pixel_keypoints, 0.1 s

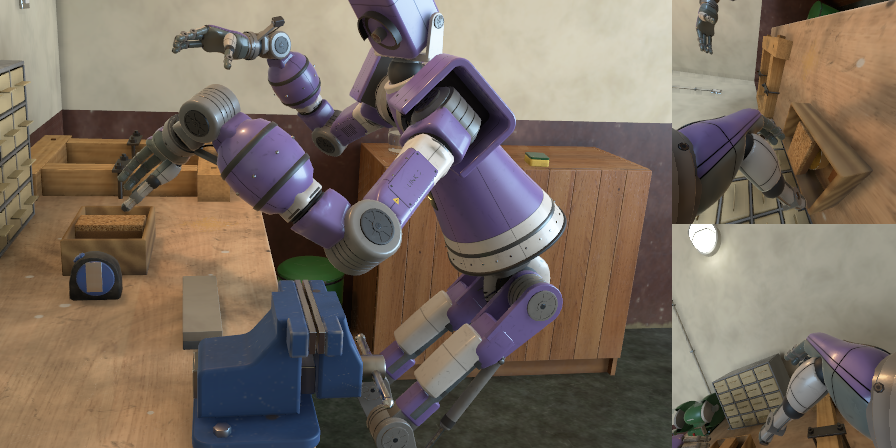R -288 -373 1635, -25 58 -77, -89 -45 -5, 96, tips 15 -12 123, 21 106 124, 4 106 125, -13 107 122. L -327 -45 1209, -72 69 10, 15 29 -95, 86, tips 15 4 124, 21 -97 125, 4 -97 125, -13 -98 122. Camera 438, 5 -96 -29

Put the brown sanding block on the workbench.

L350378532297465535303443529t500500500i500501500m500500500r500500500
